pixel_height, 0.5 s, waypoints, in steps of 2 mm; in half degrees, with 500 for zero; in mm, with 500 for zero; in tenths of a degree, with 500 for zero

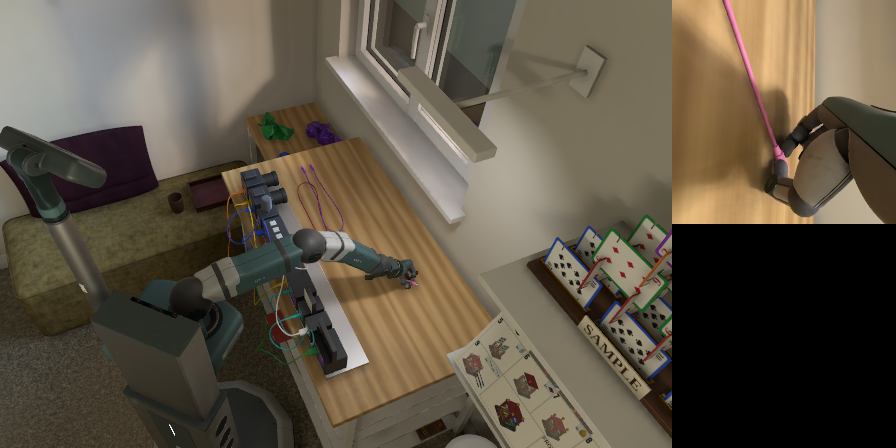R 341 1569 1107, 51 82 -25, 43 0 90, 1, tips 18 34 106, 19 55 108, 7 45 64. Base. Camera 2351, 3 75 66, 100 -4 0

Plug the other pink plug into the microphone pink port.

R413280398500500500499t501513493i503487492m500500499 B500500500
